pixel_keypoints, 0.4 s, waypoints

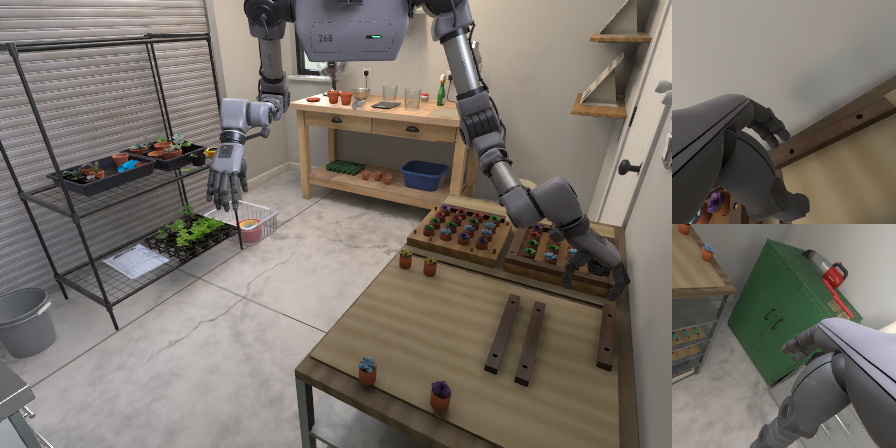R -258 -72 1028, 2 88 47, -10 47 -88, 96, tips 15 -12 123, 26 105 124, 5 106 125, -16 106 122, -40 102 103. L 554 141 850, 4 89 46, -90 -17 41, 65, tips 14 -7 124, 24 -87 125, 5 -87 125, -11 -40 66, -27 -38 60. Base. Camera 622, -2 -89 -46

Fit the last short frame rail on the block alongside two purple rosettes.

R394393499408446499394472499 L765524499730589498771602501t500499500i500500500m500501500r500500499l500500499 B487552437
